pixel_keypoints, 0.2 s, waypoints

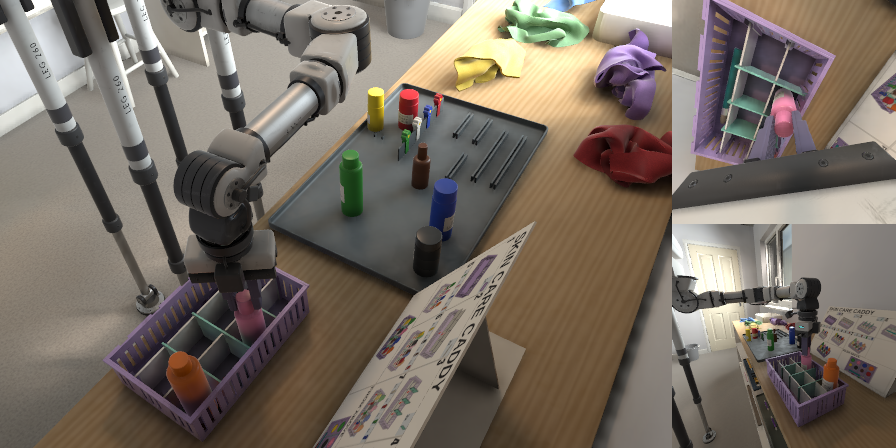R -130 108 798, 5 69 72, 100 -6 -2, 23. Base. Camera 1554, -5 -69 -73

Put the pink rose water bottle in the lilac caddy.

R394533505403615504417614505
